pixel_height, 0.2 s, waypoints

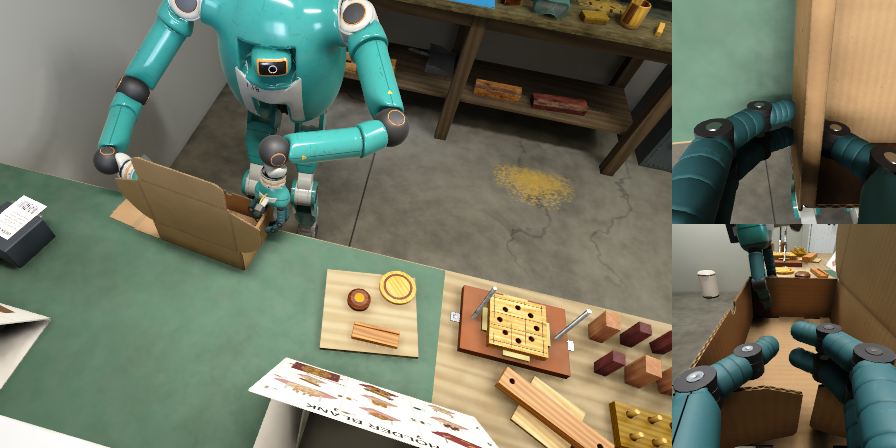R -318 880 727, 92 14 -36, -35 -9 -93, 8, tips 0 -13 145, 12 13 146, -12 11 146. L -106 922 677, -7 98 -17, -92 0 38, 4, tips 0 23 143, 12 2 143, -12 2 142. Base. Camera 962, 6 80 60, 100 -7 0

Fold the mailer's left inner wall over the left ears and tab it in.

R189200066499500499503t500498501i500499500m500500500 L269225040501500501496t500481493i500516492m500515494 B499500500
